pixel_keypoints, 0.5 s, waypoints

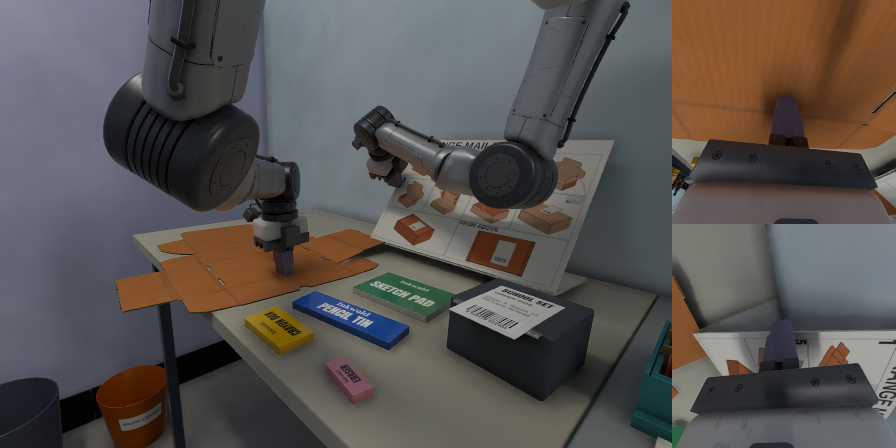R 152 -110 888, 37 59 71, 58 -75 33, 0. L -104 87 688, 3 96 27, 80 -18 57, 0. Base. Camera 260, 1 -97 -23

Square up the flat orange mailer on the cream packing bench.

R548389504558445503563434505 L433495468440584464430588463 B500500500
